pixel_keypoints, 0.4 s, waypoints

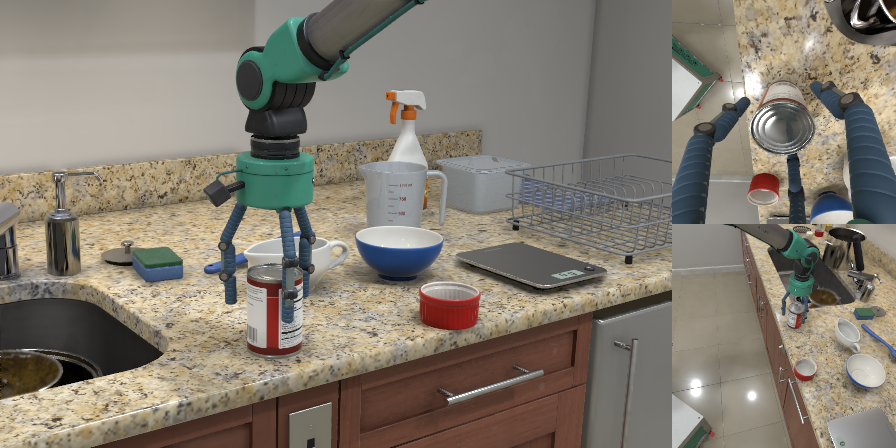R -83 104 1266, -2 97 25, -99 -6 15, 103. Camera 1391, 2 -97 -25

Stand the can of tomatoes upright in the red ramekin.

R438485500468618502407612498
